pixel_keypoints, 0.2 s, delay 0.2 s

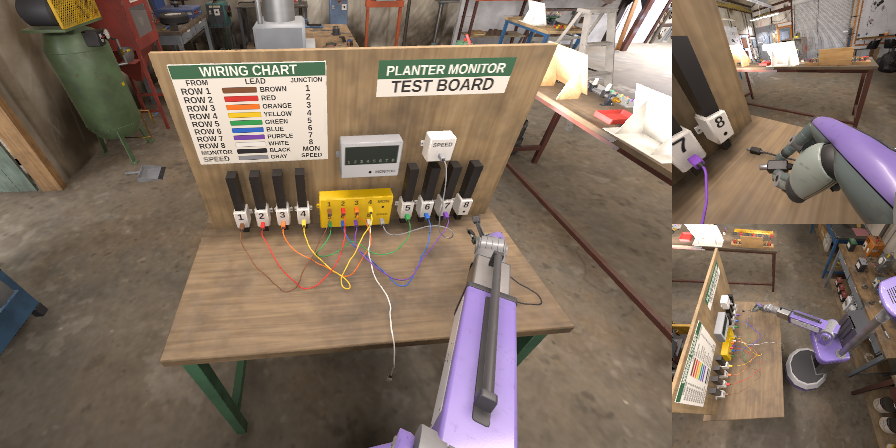R 482 55 1030, -18 10 98, 97 -17 20, 0, tips 14 38 122, 20 61 122, 7 33 70, -8 29 65, -17 31 57. Base. Camera 1692, 0 -74 -67

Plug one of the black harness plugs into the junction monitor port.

R641521426617523437622522435t507534480i503464483m500500500r500500499l500500501 B500500500
